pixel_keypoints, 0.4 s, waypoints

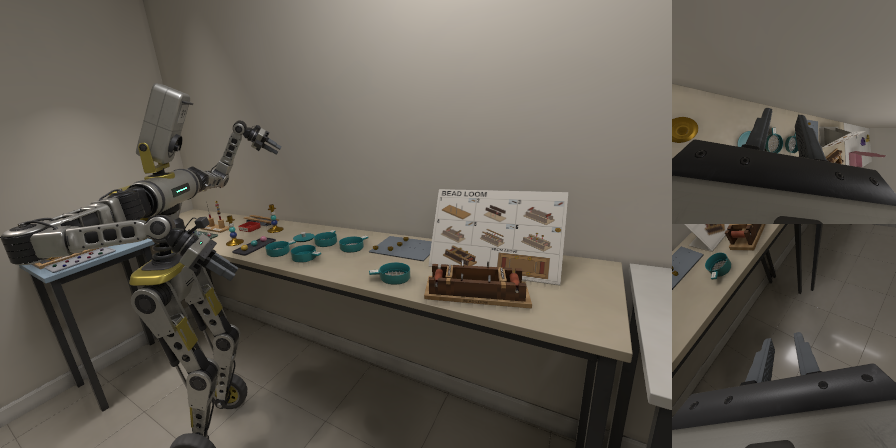R -281 129 921, 78 58 24, 7 30 -95, 29. L -303 -382 1775, 83 45 33, 52 -41 -75, 34. Base. Camera 592, -11 -95 -31

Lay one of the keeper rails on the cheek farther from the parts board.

R355533500 L429387547448404564442413552
